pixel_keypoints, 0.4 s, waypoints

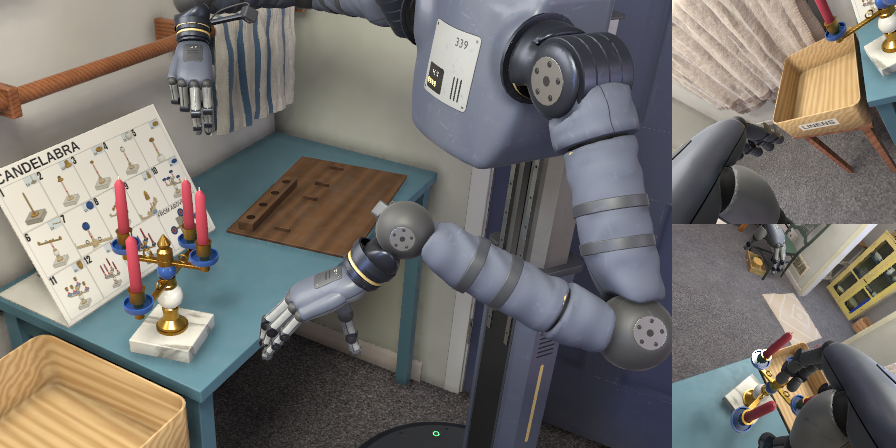R -239 -189 1331, -3 87 49, 9 49 -87, 52, tips 15 14 124, 24 81 126, 6 80 125, -10 40 66, -22 39 59. L -33 166 1015, -7 88 47, 100 6 4, 96, tips 15 12 123, 21 -106 124, 4 -107 125, -13 -107 122, -28 -104 102. Base. Camera 882, 3 -87 -49

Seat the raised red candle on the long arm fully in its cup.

R365246500371331502367354499t501499500i500500500m500501499r500500500l500500500 L481567500515680500436673501t500500500i500500500m500500500 B500500500
